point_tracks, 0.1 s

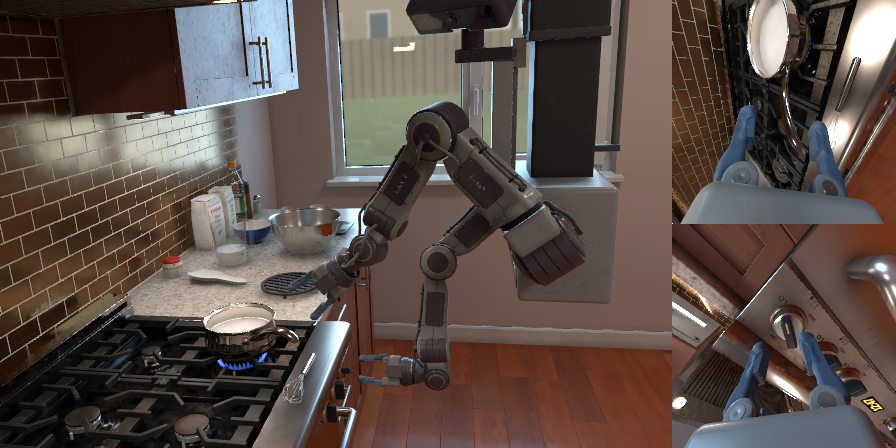R 70 360 1416, -98 -1 21, -6 97 -23, 32. L -62 155 1164, -70 60 39, 62 78 -8, 58. Base. Camera 1548, -6 -96 -27
0: (411.9, 371.1, 1.392)
1: (363.8, 357.3, 1.422)
2: (362.8, 378.9, 1.410)
10: (346.5, 265.3, 1.118)
11: (316.7, 313.9, 1.161)
12: (293.1, 283.7, 1.168)
base: (0.000, 0.000, 0.000)

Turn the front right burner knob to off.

0: (400.2, 373.3, 1.391)
1: (352.2, 359.7, 1.422)
2: (351.3, 381.3, 1.410)
10: (334.6, 276.6, 1.121)
11: (305.2, 324.6, 1.164)
12: (281.8, 294.3, 1.171)
